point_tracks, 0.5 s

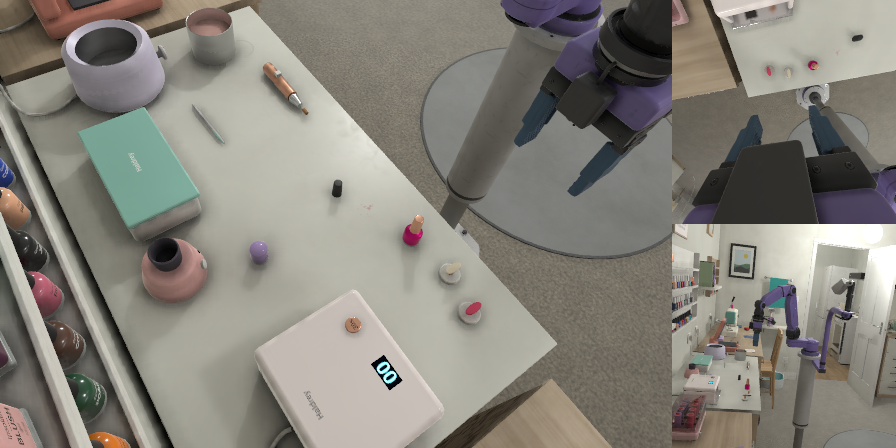R 236 -72 489, -9 53 85, -57 -73 39, 68. Camera 695, 7 -51 -86
0: (625.8, 64.1, 0.387)
1: (586.9, 184.3, 0.472)
2: (525.0, 129.3, 0.506)

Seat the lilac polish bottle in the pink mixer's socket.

0: (505.6, 88.9, 0.433)
1: (478.1, 194.7, 0.515)
2: (434.9, 151.5, 0.543)
